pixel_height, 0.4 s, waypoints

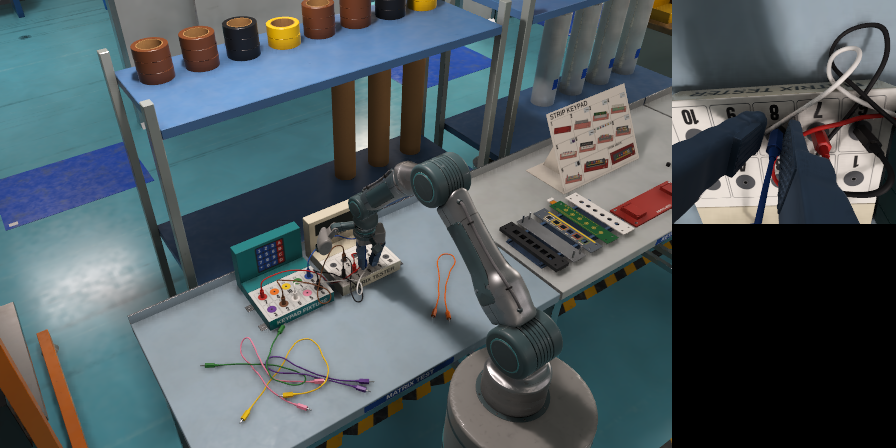R 45 1286 1401, -2 100 9, -98 0 -20, 17. Base. Camera 1347, -2 63 78, 100 3 0

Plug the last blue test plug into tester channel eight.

R362256090499501500500 B500500500
